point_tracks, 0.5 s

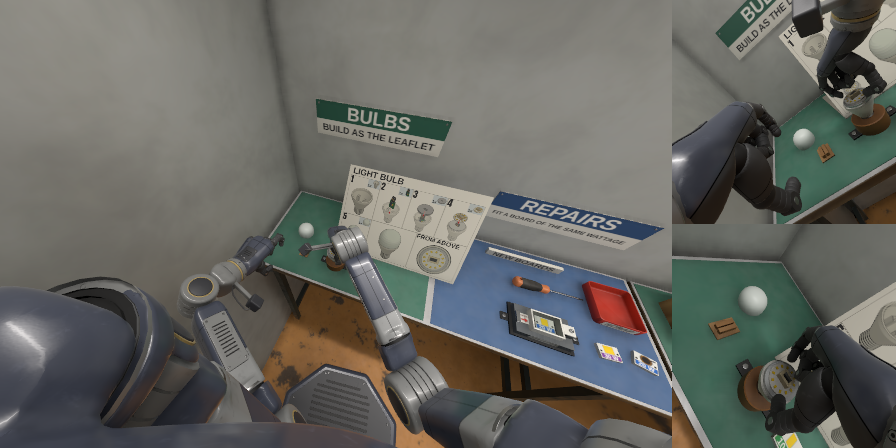R -2 89 732, 0 62 78, -15 -78 61, 28, tips 16 17 107, 17 77 107, 6 43 74, -10 40 65, -21 39 59. L -172 92 652, 21 23 95, -40 91 -13, 37, tips 15 -11 113, 15 -82 114, 6 -43 74, -10 -40 66, -21 -39 60. Base. Camera 704, 0 -63 -78
0: (334.3, 228.1, 0.638)
1: (335.4, 256.6, 0.717)
2: (333.2, 244.1, 0.747)
3: (0.016, 0.017, 0.107)
4: (0.017, 0.077, 0.107)
5: (0.006, 0.043, 0.074)
6: (-0.010, 0.040, 0.065)
7: (-0.021, 0.039, 0.059)
10: (252.8, 250.0, 0.538)
11: (271.5, 263.8, 0.648)
12: (280.0, 245.5, 0.656)
13: (0.015, -0.011, 0.113)
14: (0.015, -0.082, 0.114)
15: (0.006, -0.043, 0.074)
16: (-0.010, -0.040, 0.066)
17: (-0.021, -0.039, 0.060)
base: (0.000, 0.000, 0.000)

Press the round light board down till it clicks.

0: (334.7, 227.1, 0.634)
1: (335.7, 255.2, 0.715)
2: (333.6, 243.9, 0.742)
3: (0.017, 0.022, 0.107)
4: (0.017, 0.073, 0.107)
6: (-0.010, 0.040, 0.066)
10: (252.8, 250.0, 0.538)
11: (271.4, 263.8, 0.648)
12: (280.0, 245.5, 0.656)
14: (0.015, -0.083, 0.115)
15: (0.006, -0.043, 0.073)
